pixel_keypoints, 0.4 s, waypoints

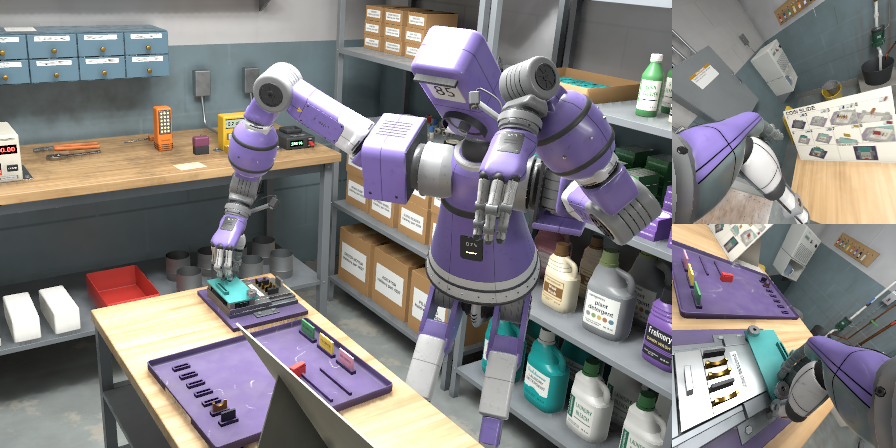R -258 119 1838, -4 94 35, -35 31 -88, 30, tips 15 25 124, 24 70 125, 6 70 125, -10 40 66. L 233 -5 1126, -4 94 35, 39 -31 87, 96, tips 15 12 123, 21 -106 124, 4 -106 125, -13 -107 122. Base. Camera 834, 4 -94 -35

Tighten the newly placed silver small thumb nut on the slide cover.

R395502500395566498395575502t500504500i500494500m501492500r500500500 L661379500660477500644513500 B500501500
